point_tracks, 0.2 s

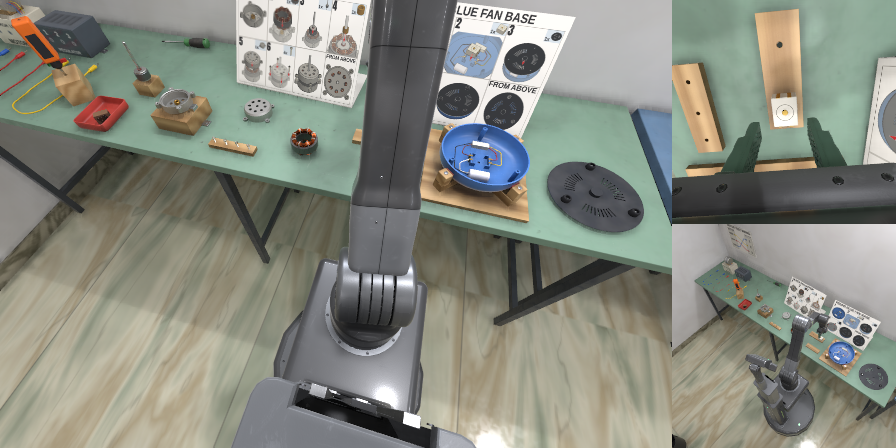R 167 -277 782, 0 52 85, 27 -82 50, 48. Base. Camera 1432, 0 -52 -86
0: (405.7, 78.9, 0.679)
1: (394.4, 129.1, 0.765)
2: (398.5, 112.9, 0.799)
base: (0.000, 0.000, 0.000)

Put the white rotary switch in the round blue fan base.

0: (403.4, 86.8, 0.698)
1: (392.7, 134.9, 0.783)
2: (396.7, 118.9, 0.817)
